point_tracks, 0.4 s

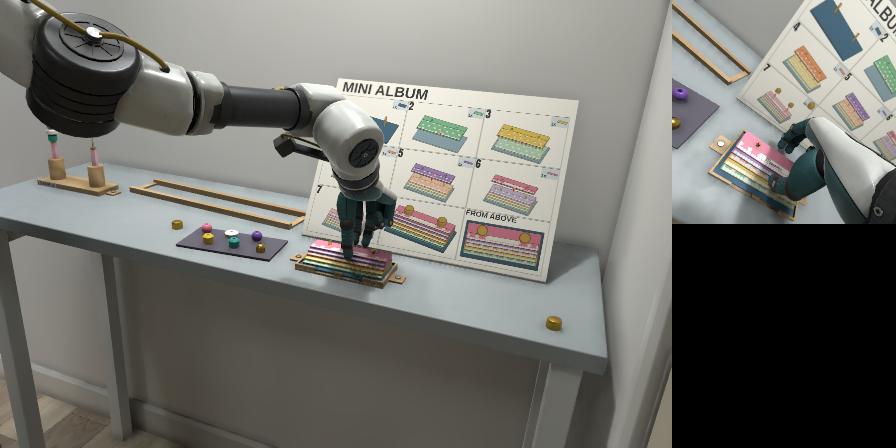R 30 32 892, -5 93 37, 35 -33 87, 41, tips 16 19 125, 24 74 125, 6 75 125, -10 40 64, -21 39 59. Base. Camera 390, 4 -93 -36
0: (359.0, 170.8, 0.847)
1: (347.6, 250.5, 0.866)
2: (359.9, 236.7, 0.919)
3: (0.016, 0.019, 0.125)
4: (0.024, 0.074, 0.125)
5: (0.006, 0.075, 0.125)
6: (-0.010, 0.040, 0.064)
7: (-0.021, 0.039, 0.059)
base: (0.000, 0.000, 0.000)

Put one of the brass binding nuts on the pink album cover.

0: (349.8, 149.4, 0.844)
1: (340.0, 229.1, 0.865)
2: (350.1, 218.3, 0.910)
3: (0.015, 0.025, 0.124)
4: (0.024, 0.070, 0.125)
5: (0.006, 0.070, 0.125)
6: (-0.010, 0.040, 0.066)
